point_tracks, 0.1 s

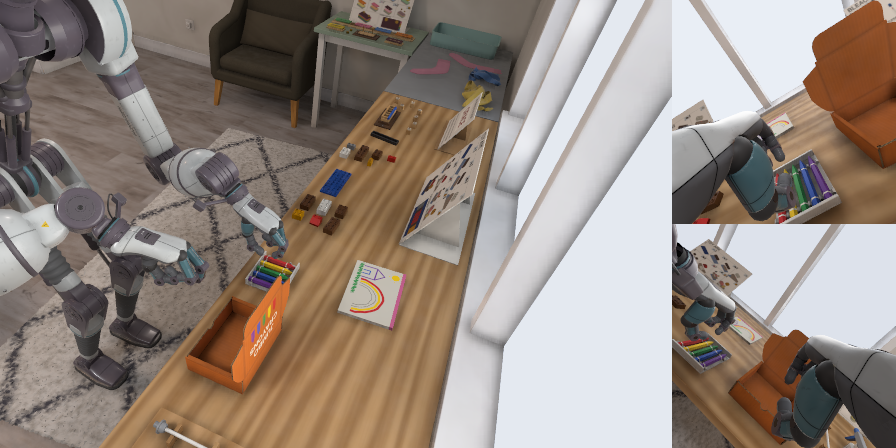R -333 133 935, 19 80 57, 97 -6 -23, 13, tips 24 35 133, 26 82 135, 9 54 92. L -182 82 1149, 8 83 55, -94 -13 32, 11, tips 24 -37 137, 26 -81 141, 8 -54 97. Base. Camera 916, 12 -75 -66
0: (160.5, 241.0, 0.866)
1: (176.8, 283.7, 0.938)
2: (190.1, 283.2, 0.931)
3: (0.024, 0.035, 0.133)
4: (0.026, 0.082, 0.135)
5: (0.009, 0.054, 0.092)
10: (259.7, 216.0, 1.083)
11: (262.6, 252.3, 1.154)
12: (272.6, 254.0, 1.144)
13: (0.024, -0.037, 0.137)
14: (0.026, -0.081, 0.141)
15: (0.008, -0.054, 0.097)
base: (0.000, 0.000, 0.000)

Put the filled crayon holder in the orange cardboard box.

0: (160.4, 241.3, 0.866)
1: (176.7, 283.9, 0.938)
2: (190.2, 283.4, 0.931)
10: (259.7, 216.0, 1.083)
11: (250.8, 250.4, 1.166)
12: (284.8, 256.1, 1.133)
13: (0.023, 0.004, 0.154)
14: (0.027, -0.126, 0.154)
15: (0.006, -0.113, 0.154)
